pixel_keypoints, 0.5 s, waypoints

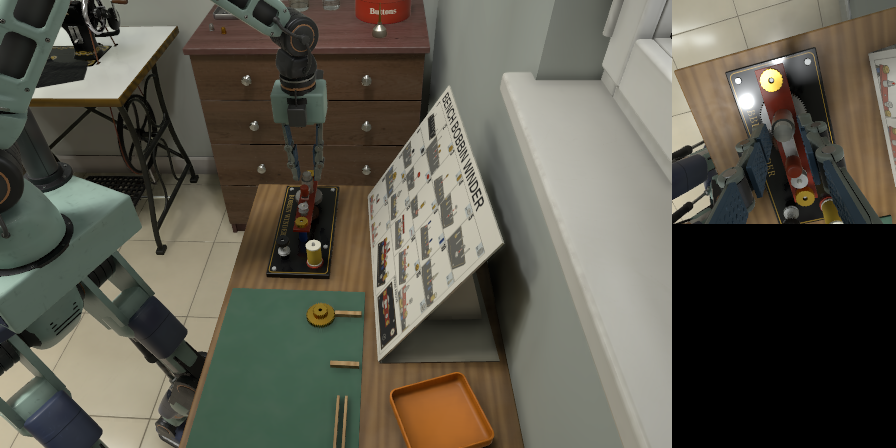R -60 -112 1032, 4 74 67, 100 2 -8, 30. Base. Camera 1512, -4 -74 -67

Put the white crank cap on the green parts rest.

R465339500465416499474417501 B500500500
